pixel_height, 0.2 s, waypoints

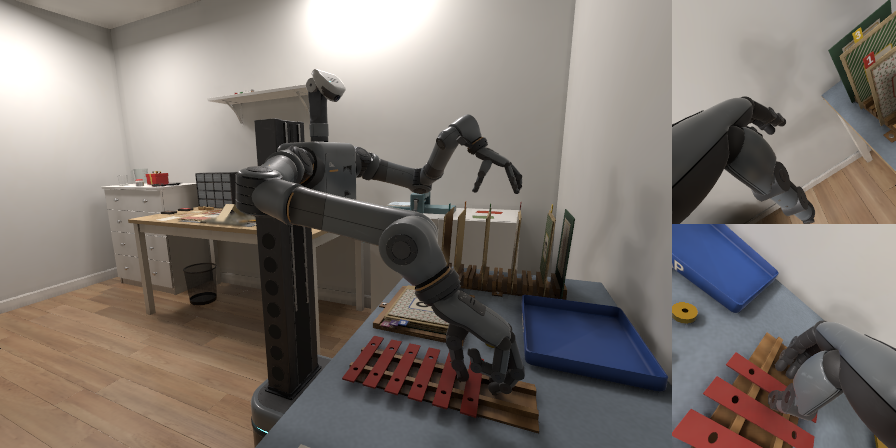R 200 320 454, -1 100 1, 89 1 -45, 26, tips 17 25 123, 25 68 124, 6 68 124, -13 40 67. L 503 115 1097, 0 100 0, -89 0 46, 96, tips 17 13 122, 29 -106 123, 6 -107 125, -18 -107 121. Base. Camera 348, -1 19 98, 100 3 0

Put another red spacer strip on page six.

R479375028500502499499t500501500i500500500m500501500r500500499 L495188233 B500500501
